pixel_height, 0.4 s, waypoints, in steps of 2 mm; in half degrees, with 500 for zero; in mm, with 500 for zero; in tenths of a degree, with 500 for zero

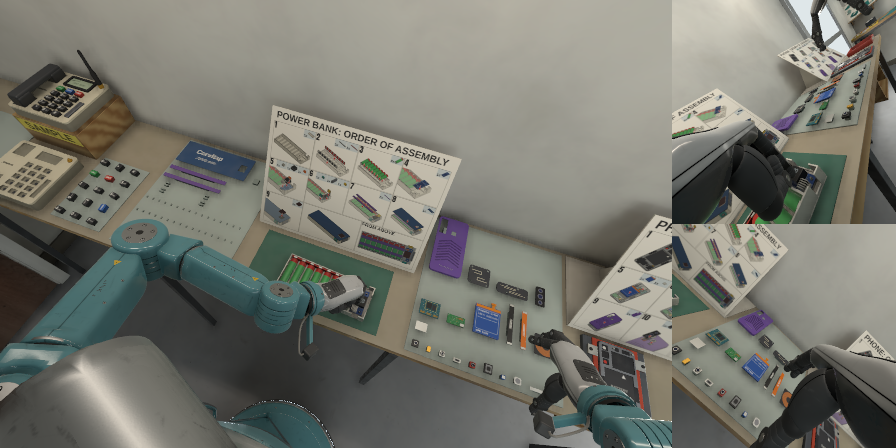R 382 613 76, 0 100 0, 33 0 94, 96, tips 15 -12 123, 21 106 124, 4 106 125. L 79 715 233, 32 94 10, -79 32 -51, 0, tips 21 -44 80, 17 -49 125, 6 -43 74. Base. Camera 1620, 4 86 52, 100 -5 0

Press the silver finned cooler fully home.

R535372503t500500500 L357296454500500500500t500500500i500500500m500500500 B500500500
